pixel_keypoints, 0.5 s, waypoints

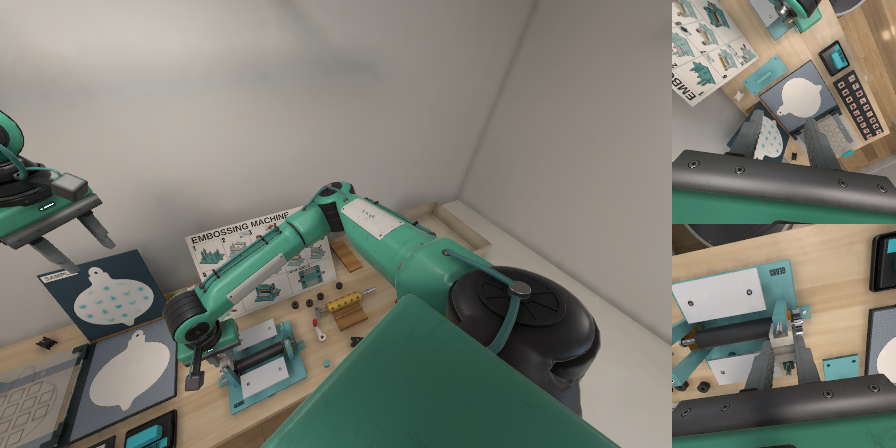R -273 327 578, 0 75 66, -91 28 -32, 23. L -423 50 405, 0 75 66, -35 62 -70, 47. Base. Camera 751, 0 -75 -66

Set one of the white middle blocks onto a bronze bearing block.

R377678551397704537389710550 L194455500 B500500500
